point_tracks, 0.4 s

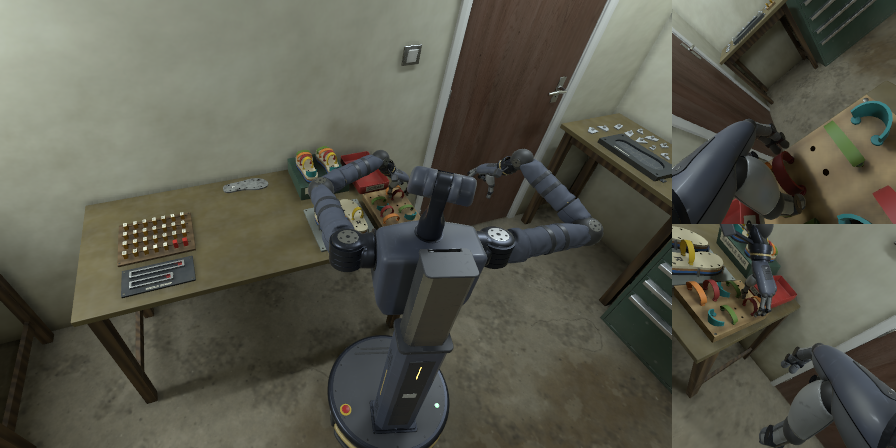R 561 -138 1562, -4 71 70, -62 -57 54, 82, tips 15 -2 124, 24 95 125, 6 95 125, -10 41 66, -21 39 59. L 274 -133 1740, -4 71 70, -94 21 -27, 63, tips 15 -8 125, 24 -86 125, 6 -86 126, -10 -40 66, -21 -39 60. Base. Camera 1143, 4 -71 -70
0: (486.8, 163.0, 1.478)
1: (488.3, 194.7, 1.535)
2: (467.2, 181.3, 1.590)
3: (0.015, -0.002, 0.124)
4: (0.024, 0.095, 0.125)
5: (0.006, 0.095, 0.125)
6: (-0.010, 0.041, 0.066)
7: (-0.021, 0.039, 0.059)
10: (401.7, 170.6, 1.656)
11: (388.9, 194.5, 1.729)
12: (405.9, 190.8, 1.751)
13: (0.015, -0.008, 0.125)
14: (0.024, -0.086, 0.125)
15: (0.006, -0.086, 0.126)
16: (-0.010, -0.040, 0.066)
17: (-0.021, -0.039, 0.060)
base: (0.000, 0.000, 0.000)

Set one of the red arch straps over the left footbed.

4: (0.023, 0.095, 0.125)
5: (0.006, 0.096, 0.125)
6: (-0.010, 0.040, 0.066)
10: (401.3, 171.9, 1.660)
11: (388.6, 195.7, 1.733)
12: (405.6, 192.0, 1.755)
13: (0.015, -0.007, 0.124)
17: (-0.021, -0.040, 0.060)
